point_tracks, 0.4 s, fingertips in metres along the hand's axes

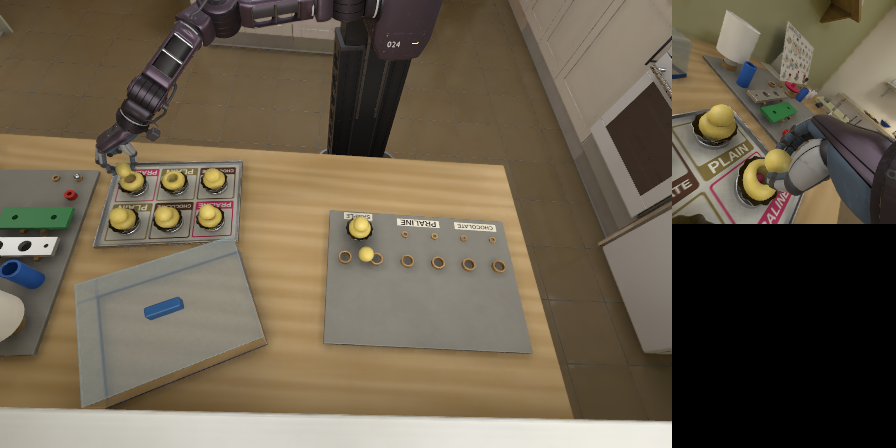R -513 -135 812, -16 63 76, -90 23 -38, 27, tips 13 19 105, 20 59 105, 5 59 105, -8 35 49, -18 34 45. Base. Camera 770, 7 -48 -87
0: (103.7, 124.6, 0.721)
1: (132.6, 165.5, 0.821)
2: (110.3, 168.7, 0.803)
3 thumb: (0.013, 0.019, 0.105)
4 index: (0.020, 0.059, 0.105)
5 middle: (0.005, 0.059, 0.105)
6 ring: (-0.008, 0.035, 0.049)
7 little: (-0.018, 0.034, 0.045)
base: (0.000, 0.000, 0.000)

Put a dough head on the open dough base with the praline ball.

0: (104.5, 125.0, 0.720)
1: (129.9, 166.4, 0.817)
2: (114.5, 168.6, 0.805)
3 thumb: (0.013, 0.025, 0.104)
4 index: (0.019, 0.057, 0.104)
5 middle: (0.005, 0.055, 0.104)
6 ring: (-0.008, 0.035, 0.050)
